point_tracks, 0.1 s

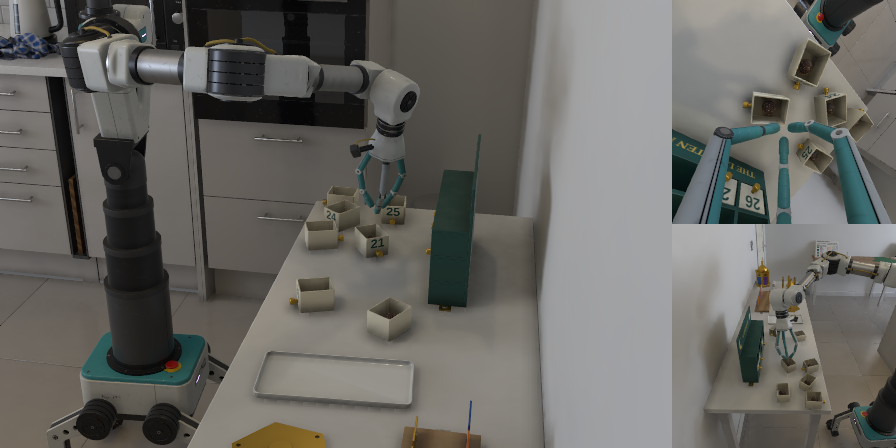R 93 -43 1920, -10 76 64, 1 -64 77, 15, tips 0 -14 200, 12 7 200, -12 7 200. Base. Camera 879, 0 -91 -42
0: (383.5, 160.9, 1.844)
1: (376.4, 208.8, 1.907)
2: (376.0, 199.3, 1.933)
3: (0.000, -0.014, 0.200)
4: (0.012, 0.007, 0.200)
5: (-0.012, 0.007, 0.200)
base: (0.000, 0.000, 0.000)

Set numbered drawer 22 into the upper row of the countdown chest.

0: (377.7, 155.9, 1.860)
1: (369.2, 205.5, 1.914)
2: (362.0, 196.8, 1.938)
